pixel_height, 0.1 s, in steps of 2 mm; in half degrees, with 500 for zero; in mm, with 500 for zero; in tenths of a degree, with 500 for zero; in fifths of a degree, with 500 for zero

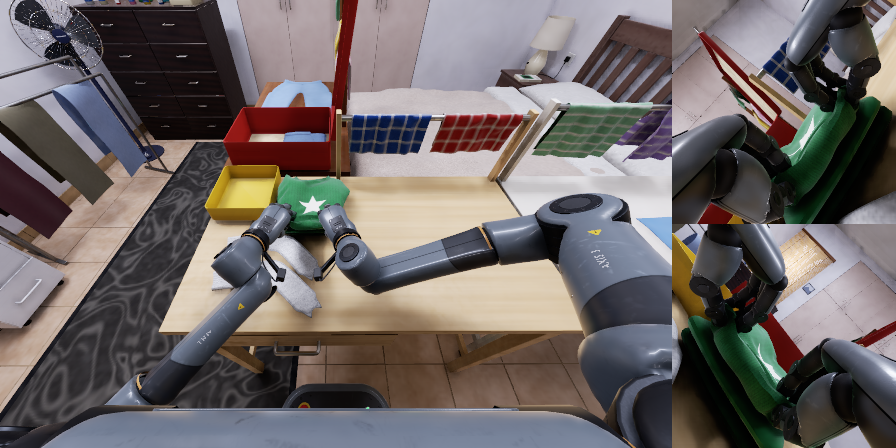R -16 506 425, -1 80 60, -41 -55 73, 1, tips 18 44 121, 25 61 125, 6 62 125, -13 55 122. L -141 503 425, 1 79 61, -41 56 -72, 1, tips 18 -45 120, 25 -62 125, 6 -62 125, -13 -56 121. Base. Head 0 50. Camera 1350, 0 77 64, 100 0 0

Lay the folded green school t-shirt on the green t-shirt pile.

R329223422500500500499t503523488i498480492m500488495r500499500 L286223423500500500499t504477488i499518492m500511495r500500500 B500500500
